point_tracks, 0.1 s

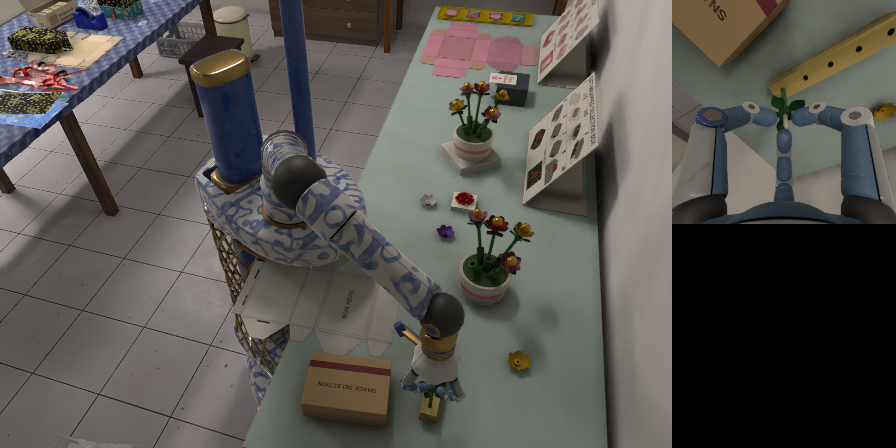R 194 325 1030, 8 70 71, 97 -22 10, 19, tips 0 -17 132, 15 9 132, -15 9 132. Base. Camera 1085, -5 -71 -70
0: (435.9, 355.0, 0.944)
1: (423.0, 388.5, 1.028)
2: (441.8, 383.5, 1.032)
3: (0.000, -0.017, 0.132)
4: (0.015, 0.009, 0.132)
5: (-0.015, 0.009, 0.132)
base: (0.000, 0.000, 0.000)

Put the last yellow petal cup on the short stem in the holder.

0: (441.0, 345.4, 0.929)
1: (422.9, 381.6, 1.012)
2: (450.8, 373.8, 1.018)
3: (0.000, -0.029, 0.132)
4: (0.025, 0.015, 0.132)
5: (-0.025, 0.015, 0.132)
